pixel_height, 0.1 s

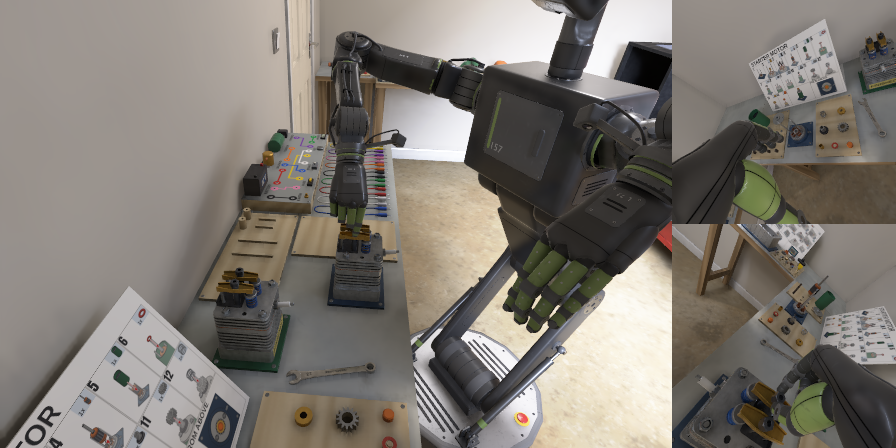R 50 475 685, -1 100 -2, -1 -2 -100, 1, tips 14 35 124, 16 60 125, 6 44 68, -10 40 61, -21 40 55. L 259 313 329, 0 100 0, 90 0 43, 96, tips 15 12 123, 21 -106 124, 4 -106 125, -13 -107 122, -28 -104 102. Base. Camera 652, 1 56 83, 100 -2 0

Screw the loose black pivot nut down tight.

R354227177500530499499t502512496i502489496m500500498r500500498l500499499 L551290339 B500500500
